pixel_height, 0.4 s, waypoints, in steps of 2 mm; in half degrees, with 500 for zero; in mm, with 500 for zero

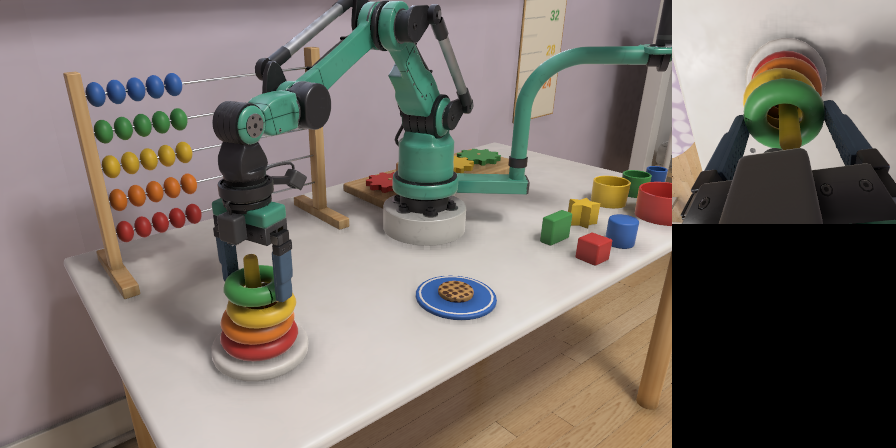R -102 298 531, 0 100 0, -82 0 57, 70. Camera 898, -2 40 92, 100 4 0

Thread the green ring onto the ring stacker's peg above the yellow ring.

R255282298500500500506
